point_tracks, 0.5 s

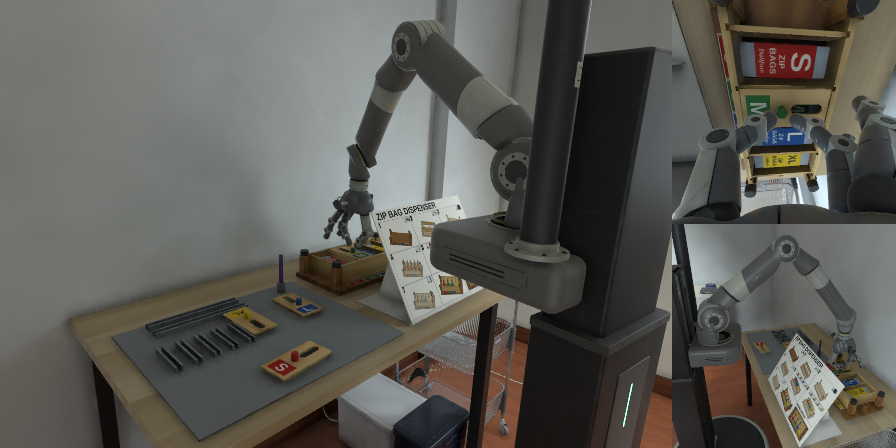R 56 56 1368, -8 95 31, -67 -28 69, 16, tips 0 -21 174, 30 97 175, 0 18 177, -30 97 175. Base. Camera 493, 2 -97 -24
0: (355.8, 204.8, 1.331)
1: (356.2, 242.0, 1.356)
2: (348.6, 238.6, 1.381)
3: (0.000, -0.021, 0.174)
4: (0.030, 0.097, 0.175)
5: (0.000, 0.018, 0.177)
6: (-0.030, 0.097, 0.175)
base: (0.000, 0.000, 0.000)

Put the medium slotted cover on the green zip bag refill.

0: (355.8, 204.5, 1.330)
1: (357.7, 242.5, 1.351)
2: (347.3, 237.9, 1.384)
3: (0.000, -0.028, 0.177)
4: (0.030, 0.122, 0.160)
5: (0.000, 0.026, 0.180)
6: (-0.030, 0.121, 0.160)
